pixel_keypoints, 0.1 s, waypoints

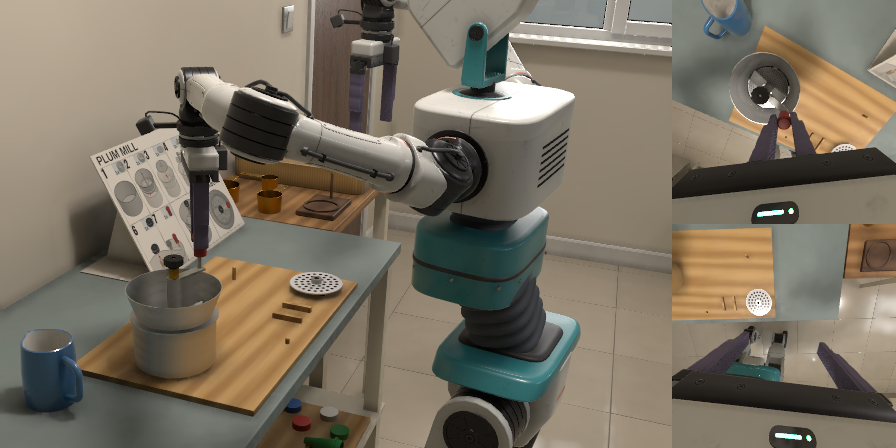R 72 -211 1694, -5 94 34, 48 -28 83, 128. L -231 23 1404, -5 94 35, -28 -35 90, 24. Base. Camera 738, 5 -94 -34

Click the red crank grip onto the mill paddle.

R538257500 L363421501363519494365526508 B500500500
